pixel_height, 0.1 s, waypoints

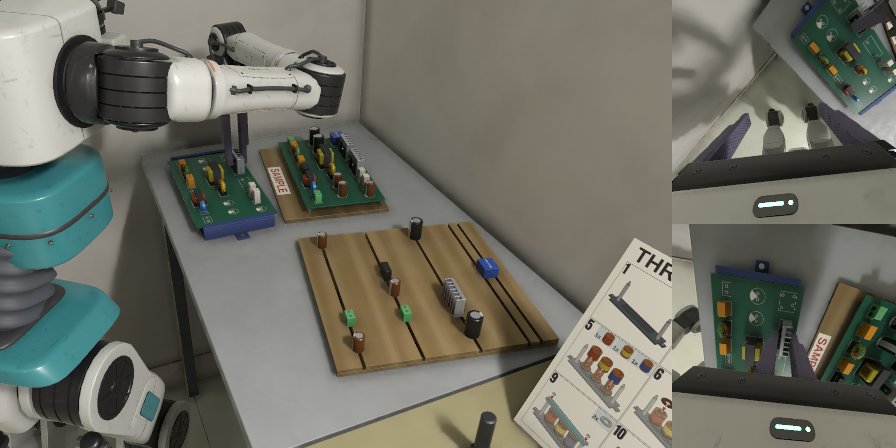R -201 591 1181, 0 100 0, 91 0 41, 20. L -434 466 1077, 0 100 0, 97 0 -23, 128. Base. Camera 643, 2 54 84, 100 -3 0

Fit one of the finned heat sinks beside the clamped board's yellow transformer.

R235156056500499499480 L103119176500500499500 B500500501
